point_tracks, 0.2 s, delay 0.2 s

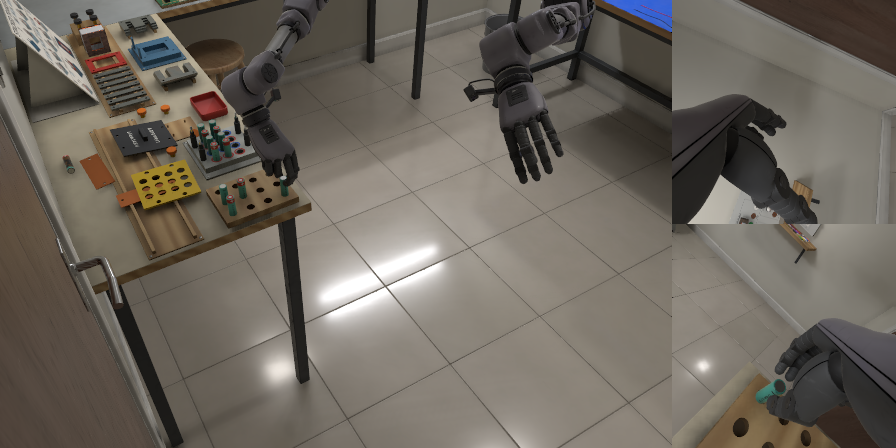R -124 -115 1440, 3 73 69, 65 51 -56, 27, tips 15 26 124, 22 68 126, 5 68 125, -11 40 66, -27 38 59. L 332 -99 1044, 40 90 17, 33 -32 89, 96, tips 15 12 123, 26 -105 124, 5 -106 125, -16 -106 122, -40 -102 103. Base. Camera 1778, -2 -73 -69
0: (277.8, 131.7, 1.358)
1: (276.4, 169.4, 1.453)
2: (288.4, 178.6, 1.427)
3: (0.015, 0.026, 0.124)
4: (0.022, 0.068, 0.126)
5: (0.005, 0.068, 0.125)
6: (-0.011, 0.040, 0.066)
7: (-0.027, 0.038, 0.059)
10: (504.7, 99.5, 1.023)
11: (531.4, 157.6, 1.095)
12: (527.9, 173.4, 0.992)
13: (0.015, 0.012, 0.123)
14: (0.026, -0.105, 0.124)
15: (0.005, -0.106, 0.125)
16: (-0.016, -0.106, 0.122)
17: (-0.040, -0.102, 0.103)
base: (0.000, 0.000, 0.000)

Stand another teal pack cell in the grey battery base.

0: (278.5, 136.3, 1.366)
1: (277.1, 173.5, 1.461)
2: (289.1, 182.8, 1.435)
10: (504.8, 99.4, 1.023)
11: (531.5, 157.5, 1.095)
12: (528.0, 173.4, 0.992)
